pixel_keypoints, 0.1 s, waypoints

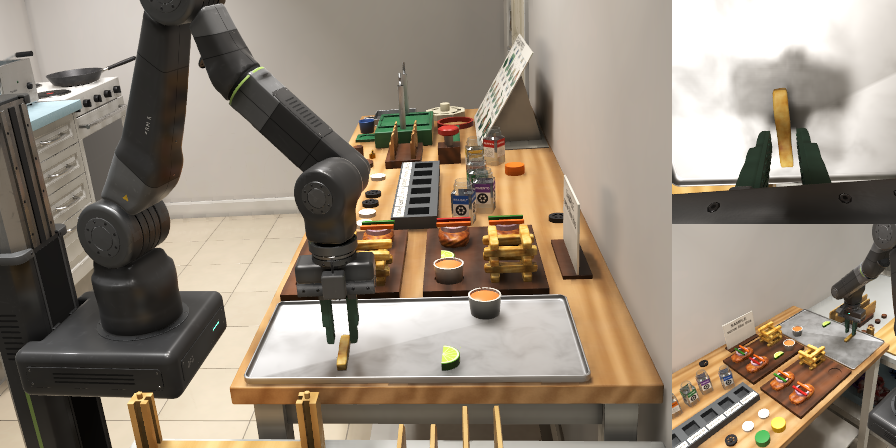R 9 162 1128, 9 94 34, 99 -6 -11, 23. Base. Camera 580, -9 -94 -34

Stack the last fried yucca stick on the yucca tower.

R499564505492675505519673505 B500500500
